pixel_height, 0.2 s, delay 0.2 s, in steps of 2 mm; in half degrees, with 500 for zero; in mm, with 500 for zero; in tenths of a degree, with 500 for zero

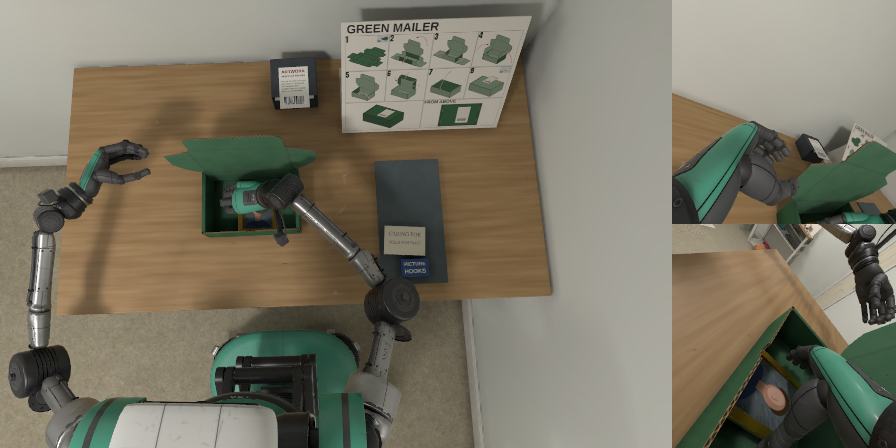R -210 1100 247, -1 99 17, -100 0 -6, 96, tips 15 -20 119, 21 112 121, 4 113 122, -12 112 118, -28 110 98. L -433 943 314, 93 31 18, 18 3 -98, 32, tips 15 -23 125, 21 -70 125, 4 -70 126, -13 -71 122, -28 -72 109. Base. Camera 1928, 0 98 18, 100 0 0

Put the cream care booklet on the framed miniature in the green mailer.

R250205448500504501498t500513506i500488505m500486503r500487503l500490507 L142161492t500500500i500499500l500500500 B500500500
